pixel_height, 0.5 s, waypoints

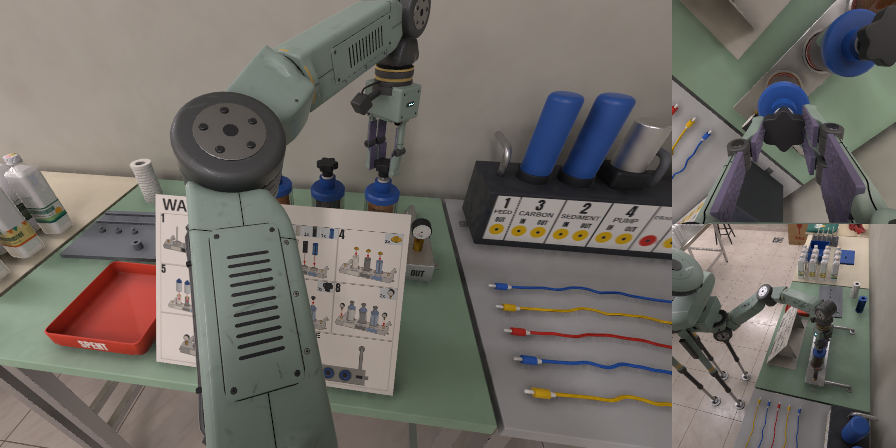R 96 278 563, 0 100 0, -62 0 78, 37. Base. Camera 544, 0 61 79, 100 0 0

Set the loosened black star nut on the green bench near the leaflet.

R390145305500513501492 B500500500
